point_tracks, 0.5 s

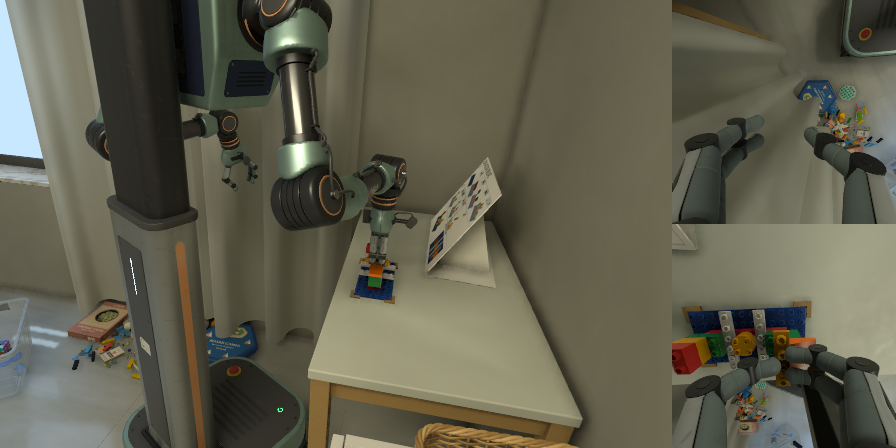R 104 93 1005, -6 92 39, -18 38 -91, 3, tips 0 -12 129, 12 9 130, -12 8 130. L -318 -141 1365, 10 74 67, -72 52 -46, 43, tips 0 31 145, 12 -30 147, -12 -30 147. Base. Camera 569, 6 -92 -40
0: (381.3, 215.9, 0.958)
1: (376.8, 257.9, 1.016)
2: (376.0, 262.2, 0.994)
3: (0.000, -0.012, 0.129)
4: (0.012, 0.009, 0.130)
5: (-0.012, 0.008, 0.130)
10: (232.3, 151.7, 1.285)
11: (234.1, 186.2, 1.350)
12: (249.5, 177.5, 1.380)
13: (0.000, 0.031, 0.145)
14: (0.012, -0.030, 0.147)
15: (-0.012, -0.030, 0.147)
base: (0.000, 0.000, 0.000)

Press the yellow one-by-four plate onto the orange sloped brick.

0: (382.5, 206.9, 0.949)
1: (378.4, 247.6, 1.018)
2: (376.8, 256.4, 0.973)
3: (0.000, -0.027, 0.129)
4: (0.012, 0.025, 0.130)
5: (-0.012, 0.024, 0.130)
10: (232.4, 151.8, 1.285)
11: (234.1, 186.2, 1.350)
12: (249.5, 177.5, 1.380)
14: (0.012, -0.029, 0.146)
15: (-0.012, -0.030, 0.146)
